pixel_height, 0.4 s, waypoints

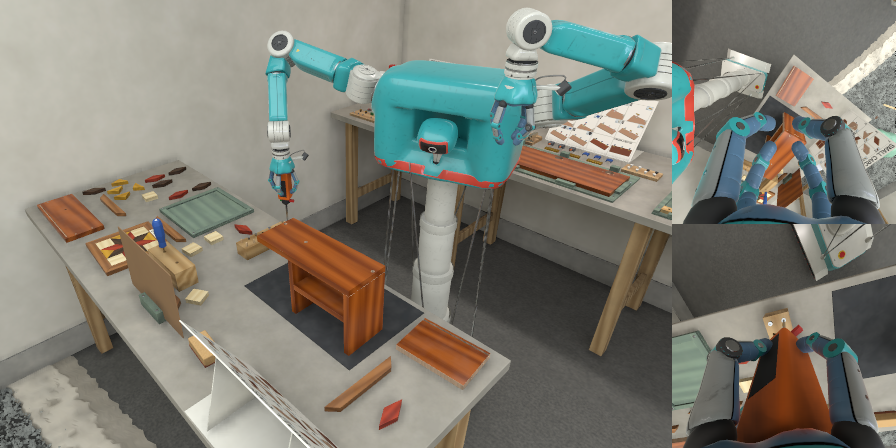R -193 771 1486, 1 100 0, -27 1 -96, 35, tips 0 -25 122, 26 0 122, 0 23 122, -22 0 122. L 357 379 959, -1 100 -1, 56 0 -83, 29, tips 0 21 123, 22 0 123, 0 -21 123, -22 0 123. Base. Camera 967, -1 52 85, 100 2 0

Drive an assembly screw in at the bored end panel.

R283189192500500500485t500533478i456500464m497456460r542500466 L507136587500500500499t500500500i500500500m500500500r500500500 B500500500
